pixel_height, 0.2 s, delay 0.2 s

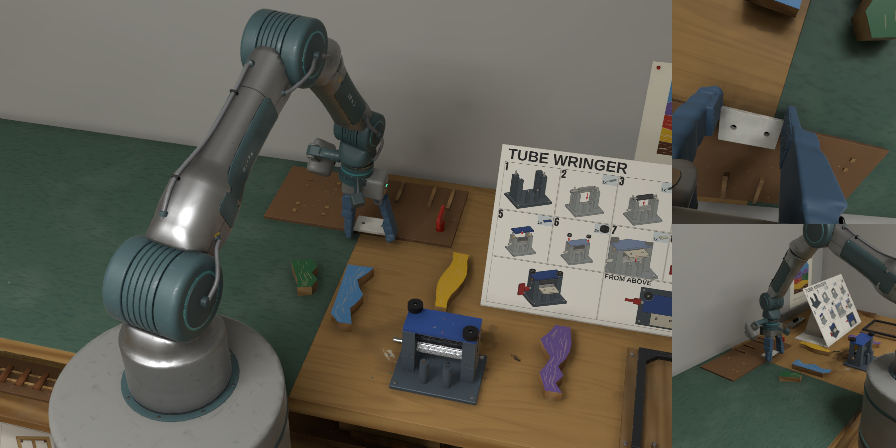R -5 1211 1530, -7 100 3, -96 -7 27, 70. Base. Camera 1238, -2 62 79, 100 3 0

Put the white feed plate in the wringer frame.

R357215103499500500490
